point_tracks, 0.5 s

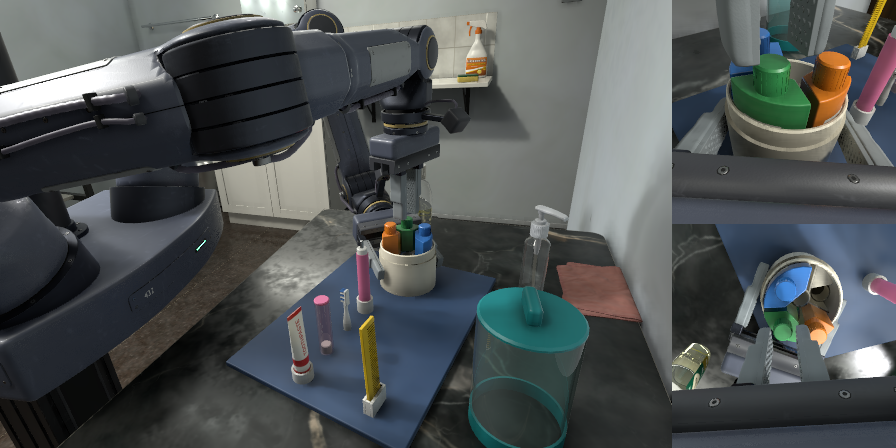R 110 -25 624, 8 91 40, -72 33 -61, 21. L 115 64 631, 27 60 -75, -96 17 -21, 89. Base. Camera 365, -8 -91 -41
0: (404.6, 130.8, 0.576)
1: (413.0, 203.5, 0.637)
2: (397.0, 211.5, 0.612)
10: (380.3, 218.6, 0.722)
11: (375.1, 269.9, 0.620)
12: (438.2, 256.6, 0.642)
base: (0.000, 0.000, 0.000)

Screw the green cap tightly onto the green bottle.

0: (404.5, 130.5, 0.575)
1: (399.1, 203.1, 0.642)
2: (412.2, 211.4, 0.606)
10: (380.3, 218.7, 0.722)
11: (377.4, 269.3, 0.620)
12: (436.1, 257.0, 0.641)
